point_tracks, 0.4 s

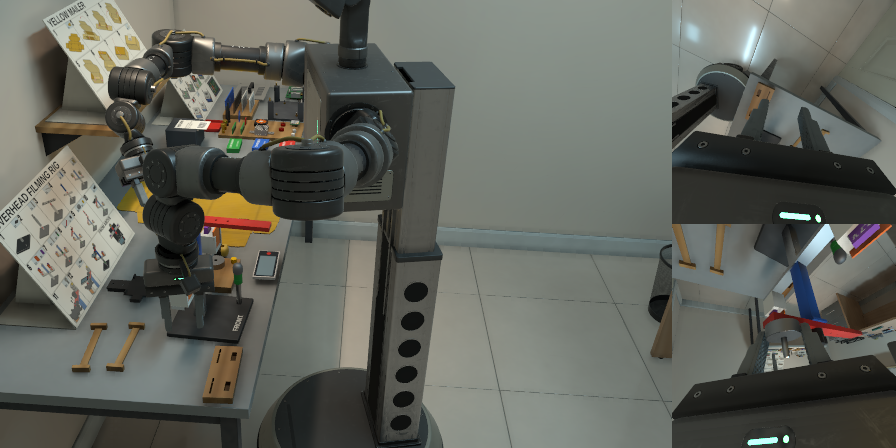R -374 -34 1452, 39 92 -7, 78 -29 55, 45. L -264 169 1175, -3 86 51, -98 7 -19, 42. Base. Camera 1002, 4 -86 -50
0: (139.8, 156.3, 1.460)
1: (146.5, 211.5, 1.434)
2: (174.6, 202.9, 1.470)
10: (177.4, 262.6, 1.114)
11: (164.9, 321.9, 1.169)
12: (201.2, 318.3, 1.181)
base: (0.000, 0.000, 0.000)

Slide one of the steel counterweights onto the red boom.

0: (139.8, 156.9, 1.461)
1: (143.1, 213.0, 1.430)
2: (177.7, 202.5, 1.475)
10: (177.5, 262.6, 1.114)
11: (165.0, 321.9, 1.169)
12: (201.3, 318.3, 1.181)
